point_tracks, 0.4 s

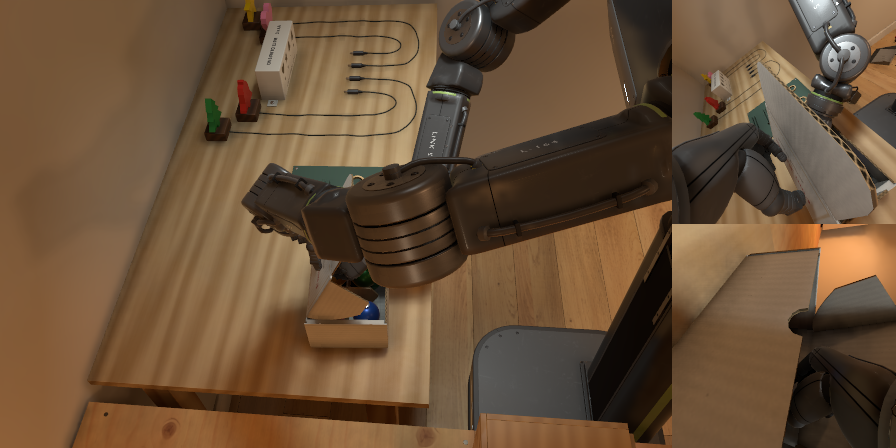R -2 75 1124, -57 13 81, -56 67 -50, 2, tips 13 28 104, 13 49 106, 6 37 56, -9 35 50, -18 34 46. L -26 46 986, 18 79 58, -8 60 -80, 25, tips 12 -13 104, 12 -65 105, 5 -37 62, -8 -34 56, -18 -33 50. Base. Camera 983, -10 -62 -78
0: (374.7, 258.8, 1.026)
1: (337.1, 260.2, 1.129)
2: (330.3, 268.7, 1.118)
3: (0.013, 0.028, 0.104)
4: (0.013, 0.049, 0.106)
5: (0.006, 0.037, 0.056)
6: (-0.009, 0.035, 0.050)
7: (-0.018, 0.034, 0.046)
10: (302.4, 189.4, 0.917)
11: (316.9, 261.2, 0.968)
12: (319.8, 242.9, 1.004)
13: (0.012, -0.013, 0.104)
14: (0.012, -0.065, 0.105)
15: (0.005, -0.037, 0.062)
16: (-0.008, -0.034, 0.056)
17: (-0.018, -0.033, 0.050)
base: (0.000, 0.000, 0.000)

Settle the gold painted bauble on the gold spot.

0: (374.6, 258.7, 1.026)
1: (337.2, 259.9, 1.129)
2: (330.1, 268.7, 1.118)
3: (0.013, 0.027, 0.104)
4: (0.013, 0.050, 0.106)
6: (-0.009, 0.035, 0.049)
10: (302.4, 189.3, 0.917)
11: (316.9, 261.0, 0.968)
12: (319.9, 242.9, 1.004)
15: (0.005, -0.037, 0.063)
17: (-0.018, -0.033, 0.049)
